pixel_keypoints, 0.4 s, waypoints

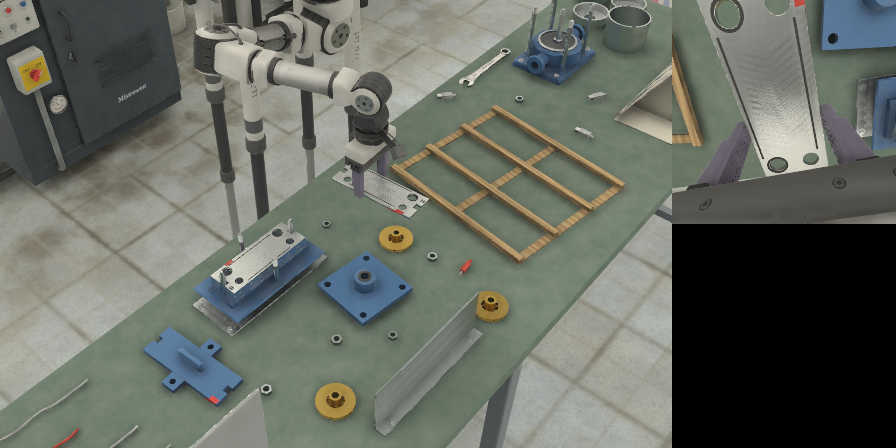R 72 -89 1692, 2 71 71, -62 56 -54, 69. Base. Camera 1280, -2 -71 -71

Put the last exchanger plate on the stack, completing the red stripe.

R494387476514448468477460487
